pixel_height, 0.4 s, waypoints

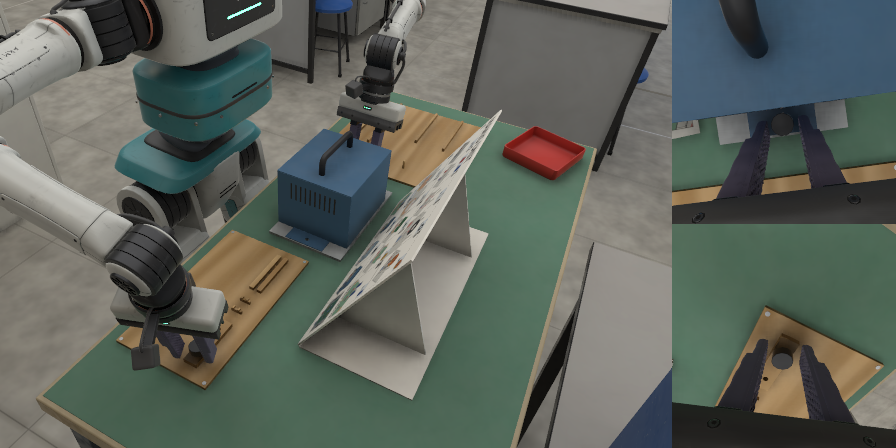R -174 658 472, 3 97 26, -99 0 14, 38. L 82 663 939, -12 97 -23, -88 0 47, 34. Base. Camera 686, 3 65 76, 100 -5 0

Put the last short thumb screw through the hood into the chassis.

R193349028499501499462 L357174023501500500500 B500500500
